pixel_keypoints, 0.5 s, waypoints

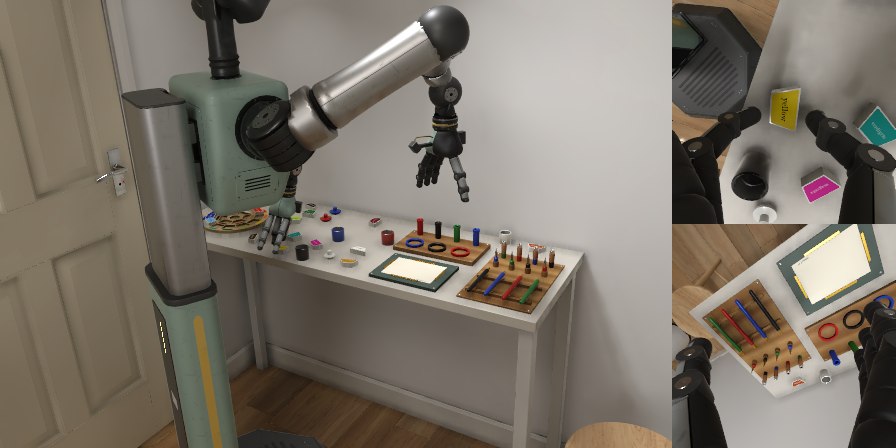R 267 -90 1569, 6 92 38, -48 -31 82, 126, tips 0 -75 145, 23 74 147, 0 74 147, -23 74 147. L -168 46 1918, -15 91 39, 27 -34 90, 39, tips 0 29 145, 23 -103 129, 0 -28 147, -23 -102 129. Base. Camera 797, -6 -92 -38

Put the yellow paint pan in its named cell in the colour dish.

R607373500i500500500m500500500r500500500 L448476504446526502441535508t500494500i500500500m500507500r500500500 B500500500
